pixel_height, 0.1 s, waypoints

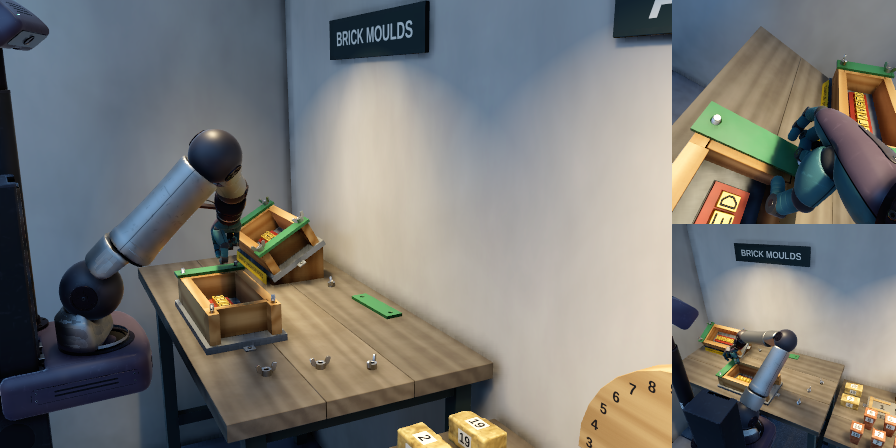R -308 461 1633, -2 100 -4, -32 3 95, 32, tips 16 14 108, 16 79 108, 6 43 74, -10 40 64, -22 40 58. Base. Camera 575, 0 22 98, 100 2 0

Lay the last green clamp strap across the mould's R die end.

R256258124501540499501t500500500i500501501m500500500r500500501l500500501 B500501500
